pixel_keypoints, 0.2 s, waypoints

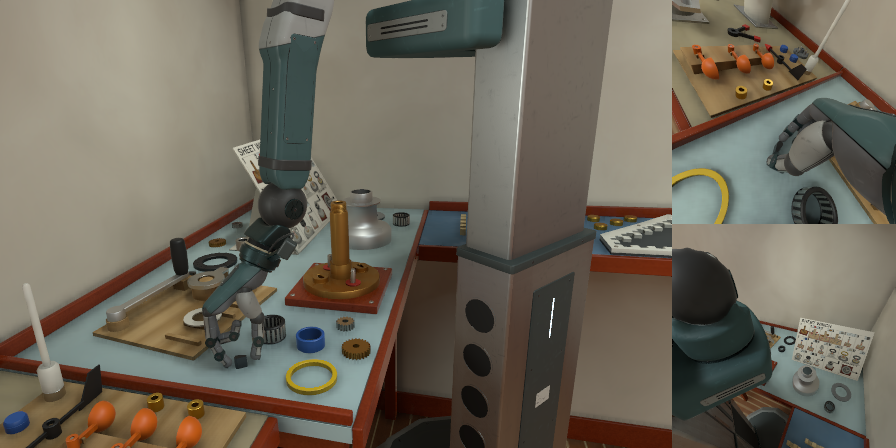R -145 197 687, 22 97 4, -97 23 -12, 15, tips 15 26 124, 15 68 125, 6 44 74. Base. Camera 408, -4 -95 -30

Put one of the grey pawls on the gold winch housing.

R386578500413688500394697501t500503500i500498500m500500500 B500500500
